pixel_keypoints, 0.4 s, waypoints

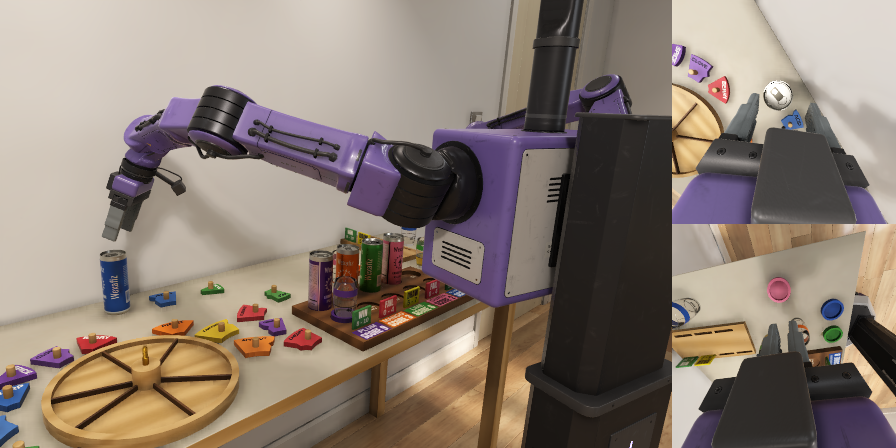R 401 -44 1424, -3 97 25, 69 20 -69, 15. L -464 11 1026, -40 89 23, 0 -25 97, 68. Base. Camera 466, 4 -97 -25

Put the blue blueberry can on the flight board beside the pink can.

R637416500628475500638478500 L286443498277510496259527496
